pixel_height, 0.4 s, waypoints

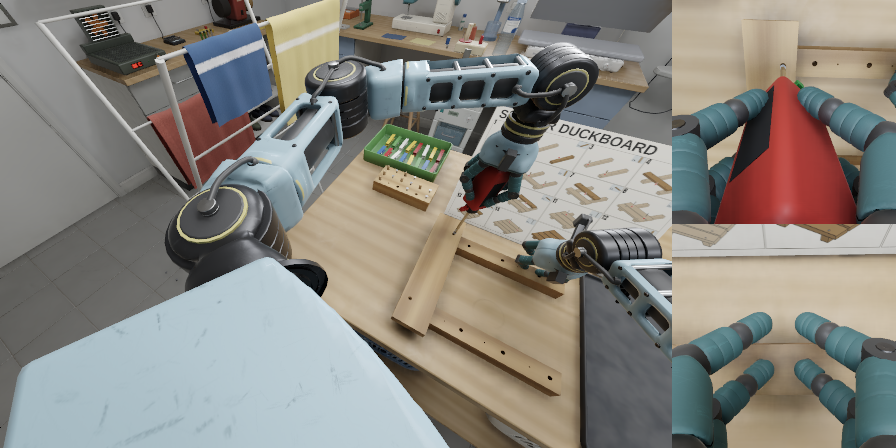R 469 502 286, 25 87 41, 85 0 -53, 14, tips 19 -15 131, 19 15 131, -19 15 131, -19 -15 131. L 304 359 369, 0 100 0, 86 0 -51, 16, tips 21 16 129, 19 -17 130, -19 -17 130, -19 18 130. Base. Head 60 52. Camera 554, 0 78 62, 100 0 0

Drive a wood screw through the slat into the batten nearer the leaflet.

R534262045499500500501t500500500i500500500m500506502r500494502 L478196182499502500485t498469481i500544465m500544465r500454464 B500500500
